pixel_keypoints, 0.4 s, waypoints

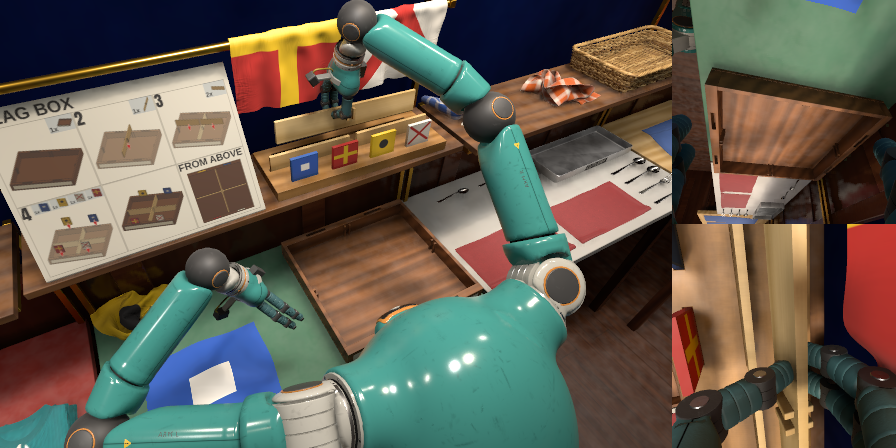R -2 -250 968, -17 48 86, -43 -82 37, 0, tips 0 -1 141, 12 17 149, -12 17 149. L -134 157 922, 35 35 87, -65 -58 49, 126, tips 0 75 145, 12 -74 147, -12 -74 147. Base. Camera 1795, 2 -70 -71

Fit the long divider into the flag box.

R532279424517342438514335435t500516490i500481492m500481492 L408588500i500500500m500500500 B500500500
